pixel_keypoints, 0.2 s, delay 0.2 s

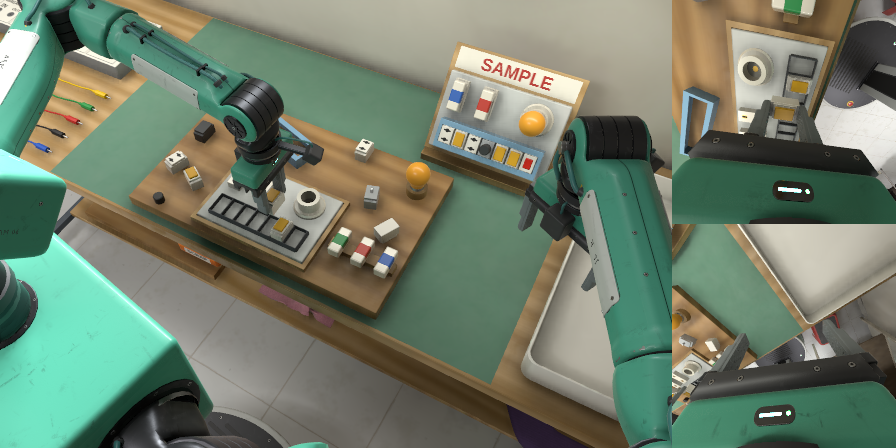R 306 37 849, 4 58 81, 56 66 -50, 110. L -111 -47 1063, 5 57 82, -50 72 -47, 39. Camera 942, -4 -58 -81

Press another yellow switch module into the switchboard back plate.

R744458501 L419407499422490500436460496
